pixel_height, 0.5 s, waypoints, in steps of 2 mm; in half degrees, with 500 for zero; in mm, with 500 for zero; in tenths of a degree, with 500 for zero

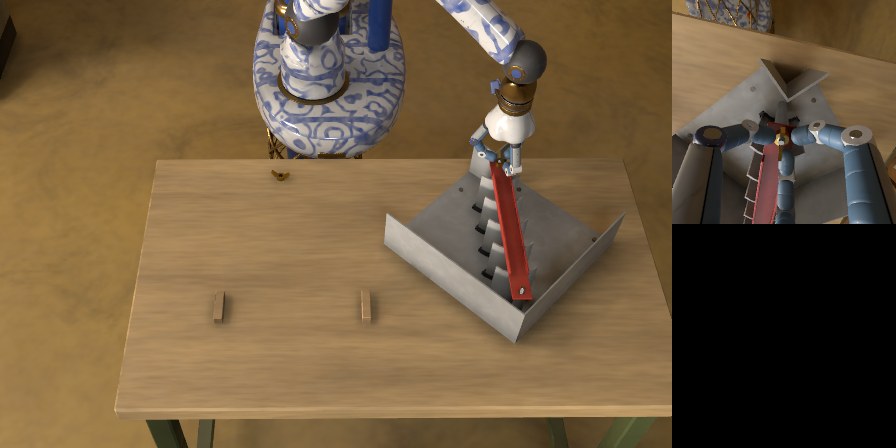R 328 1168 1071, 1 100 0, 95 -1 -32, 21, tips 0 -18 133, 15 9 133, -15 12 133. Base. Camera 2141, 0 79 62, 100 -1 0

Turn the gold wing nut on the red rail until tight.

R499161487501613500499t500500500i500500500m499495500 B500500500
